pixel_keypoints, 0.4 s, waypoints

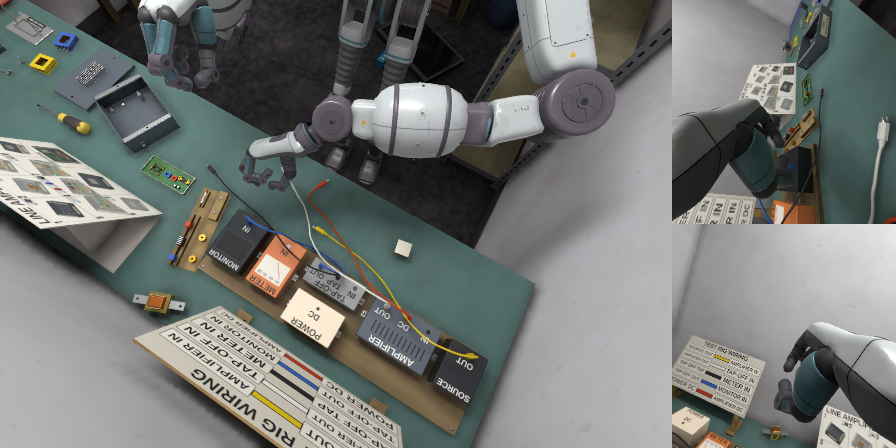R -221 -208 507, 2 88 47, -34 45 -83, 5, tips 24 40 133, 26 77 135, 9 54 93. L -176 -88 798, -28 77 58, 96 23 16, 5, tips 24 -40 133, 26 -77 136, 9 -55 93. Base. Camera 1650, 3 -33 -94

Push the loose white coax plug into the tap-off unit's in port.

R338162501364298504351302497t500500500i500501500m500500499 L440379445443429496429428489t500500500i500500500m500500500
